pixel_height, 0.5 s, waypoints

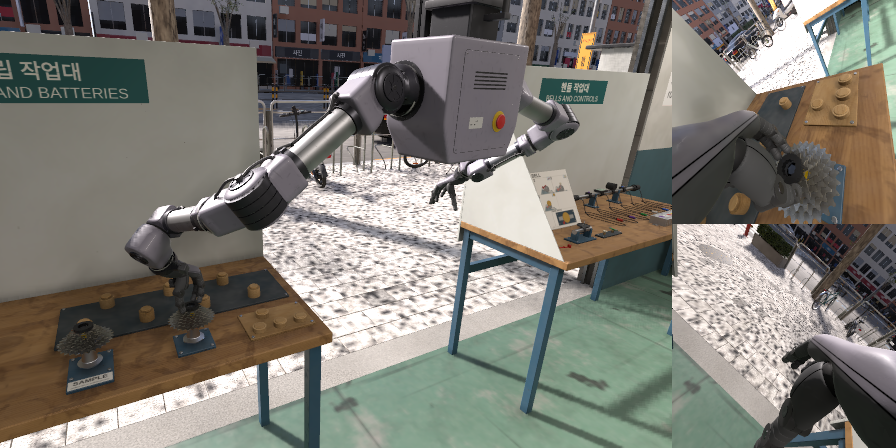R 456 464 1616, 0 100 0, -62 0 79, 96, tips 15 -12 123, 26 105 124, 5 106 125, -16 106 122, -40 102 103. L -365 550 932, 0 100 -2, -28 -1 -96, 43, tips 15 -18 124, 23 -76 126, 5 -75 125, -11 -40 66, -27 -38 59. Base. Camera 666, 1 33 94, 100 -3 0

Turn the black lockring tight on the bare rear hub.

R443204202 L189302117500411501500t500500500i500500500m500500500r500500500l500500499 B500500500
